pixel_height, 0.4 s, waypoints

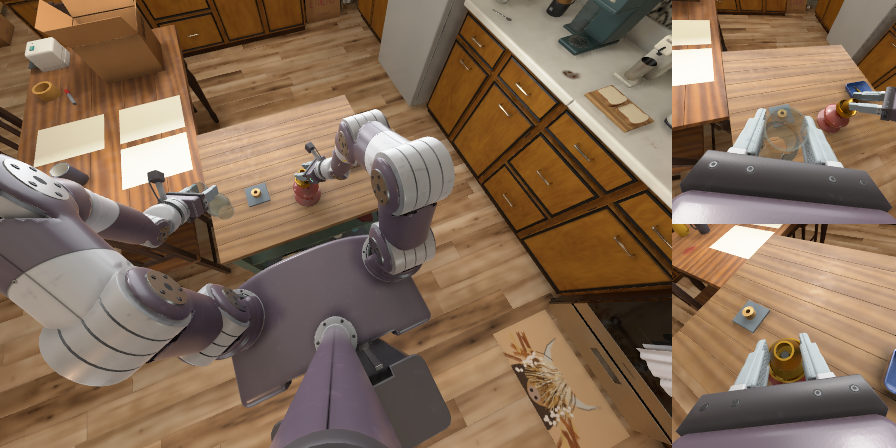R -132 745 508, -66 65 38, 50 0 87, 43. L -394 589 336, 5 62 79, 100 -1 -5, 50. Base. Camera 927, 0 93 36, 100 0 0

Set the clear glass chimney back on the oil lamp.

R302174160500500500496 L203189338500500500495 B500500500
